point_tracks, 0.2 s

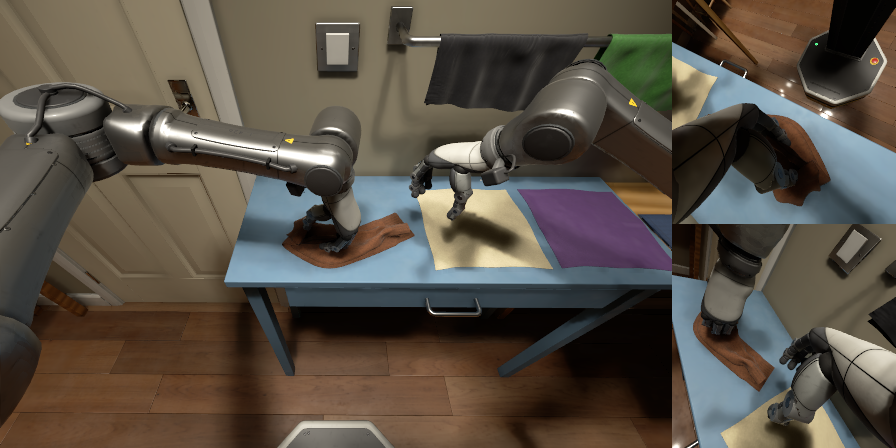R 190 -43 544, 0 66 75, -57 -62 54, 64, tips 12 11 134, 25 91 135, 6 92 136, -11 91 131. L -40 22 597, -53 33 78, -72 -67 -20, 35, tips 14 -25 134, 25 -77 135, 6 -77 135, -11 -77 132. Base. Head 0 48. Camera 1329, 0 -67 -75
0: (453.0, 146.8, 0.454)
1: (450.8, 213.6, 0.521)
2: (417.5, 188.6, 0.567)
3: (0.012, 0.011, 0.134)
4: (0.025, 0.091, 0.135)
5: (0.006, 0.092, 0.136)
6: (-0.011, 0.091, 0.131)
10: (348.4, 213.1, 0.504)
11: (306.6, 224.7, 0.592)
12: (325.7, 242.0, 0.603)
13: (0.014, -0.025, 0.134)
14: (0.025, -0.077, 0.135)
15: (0.006, -0.077, 0.135)
16: (-0.011, -0.077, 0.132)
base: (0.000, 0.000, 0.000)
head: (-0.001, 0.837)

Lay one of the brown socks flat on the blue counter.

0: (452.9, 146.7, 0.454)
1: (450.7, 213.6, 0.521)
2: (417.4, 188.5, 0.567)
3: (0.013, 0.011, 0.134)
4: (0.025, 0.092, 0.135)
5: (0.006, 0.092, 0.135)
6: (-0.011, 0.092, 0.131)
10: (351.6, 212.3, 0.501)
11: (307.8, 223.7, 0.588)
12: (329.8, 243.3, 0.600)
13: (0.013, -0.020, 0.134)
14: (0.025, -0.082, 0.135)
15: (0.006, -0.082, 0.135)
16: (-0.011, -0.081, 0.132)
